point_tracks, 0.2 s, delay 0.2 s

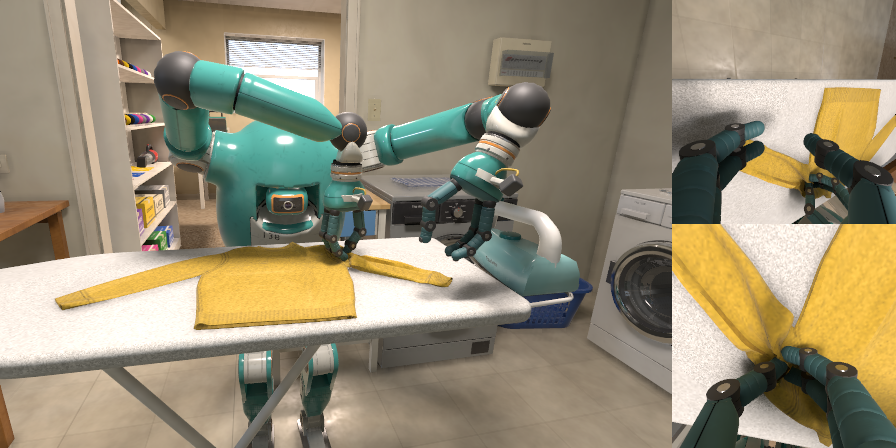R 15 55 759, -3 96 28, -86 12 -50, 0, tips 0 -5 145, 12 5 147, -12 6 146. L 168 28 597, -48 87 14, -86 -43 -28, 39, tips 0 29 145, 12 -28 147, -12 -28 147. Camera 1165, 2 -96 -28
0: (344.6, 192.0, 0.726)
1: (346.7, 249.6, 0.765)
2: (338.3, 251.2, 0.754)
3: (0.000, -0.005, 0.145)
4: (0.012, 0.005, 0.147)
5: (-0.012, 0.006, 0.146)
10: (481.2, 173.9, 0.581)
11: (426.2, 232.8, 0.589)
12: (455.3, 248.5, 0.606)
13: (0.000, 0.029, 0.145)
14: (0.012, -0.028, 0.147)
15: (-0.012, -0.028, 0.147)

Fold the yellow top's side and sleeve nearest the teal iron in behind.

0: (342.3, 186.0, 0.721)
1: (344.6, 244.3, 0.760)
2: (335.9, 245.7, 0.750)
3: (0.000, 0.020, 0.129)
4: (0.012, -0.016, 0.135)
5: (-0.012, -0.013, 0.136)
10: (481.1, 174.0, 0.581)
11: (425.9, 232.8, 0.589)
12: (455.5, 248.6, 0.606)
